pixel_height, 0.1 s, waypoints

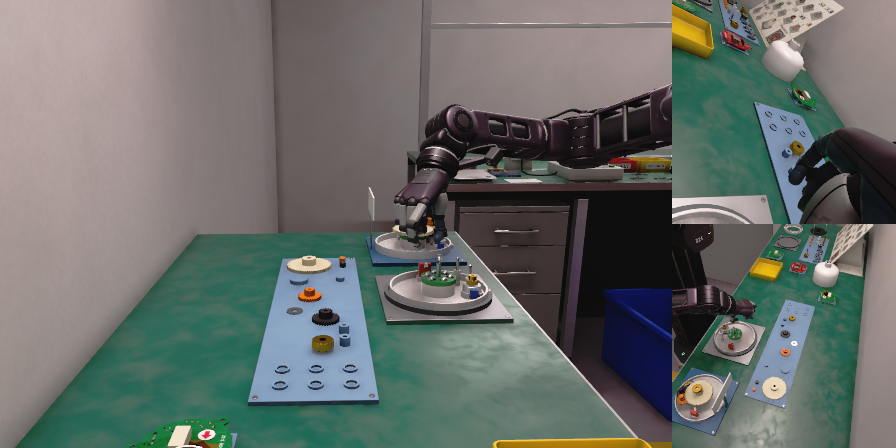R 133 232 787, 1 99 -15, -62 -11 -78, 30, tips 13 10 92, 13 69 93, 5 36 63, -8 34 56, -18 33 51. Base. Camera 332, 0 24 97, 100 1 0

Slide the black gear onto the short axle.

R392249100501500500489t501508498i501494498m500500501r500500500l499500500 B500500500
